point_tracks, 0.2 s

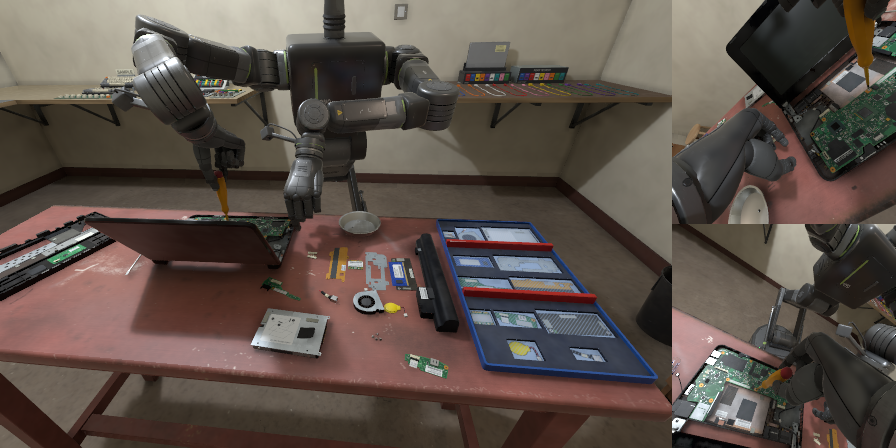R -243 -91 622, -8 81 59, 19 -56 80, 7, tips 15 31 124, 15 61 126, 7 45 63, -10 43 56, -22 41 51. L -80 -7 672, 3 84 54, 19 -53 82, 9, tips 15 -30 125, 15 -64 126, 6 -43 75, -10 -40 66, -21 -39 60. Base. Camera 399, -2 -84 -54
0: (208.8, 121.4, 0.552)
1: (214.9, 182.4, 0.611)
2: (221.6, 176.5, 0.633)
3: (0.015, 0.031, 0.124)
4: (0.015, 0.061, 0.126)
5: (0.007, 0.045, 0.063)
6: (-0.010, 0.043, 0.056)
7: (-0.022, 0.041, 0.051)
10: (293.9, 169.8, 0.607)
11: (301.0, 216.5, 0.684)
12: (297.3, 223.4, 0.660)
13: (0.015, -0.030, 0.125)
14: (0.015, -0.064, 0.126)
15: (0.006, -0.043, 0.075)
16: (-0.010, -0.040, 0.066)
17: (-0.021, -0.039, 0.060)
base: (0.000, 0.000, 0.000)

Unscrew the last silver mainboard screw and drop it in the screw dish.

0: (203.9, 122.5, 0.547)
1: (213.0, 181.6, 0.615)
2: (221.4, 178.0, 0.627)
3: (0.016, 0.040, 0.122)
4: (0.017, 0.051, 0.123)
10: (293.7, 169.9, 0.608)
11: (300.9, 216.6, 0.684)
12: (297.1, 223.4, 0.660)
13: (0.015, -0.029, 0.124)
15: (0.006, -0.044, 0.074)
16: (-0.010, -0.039, 0.066)
17: (-0.021, -0.039, 0.059)
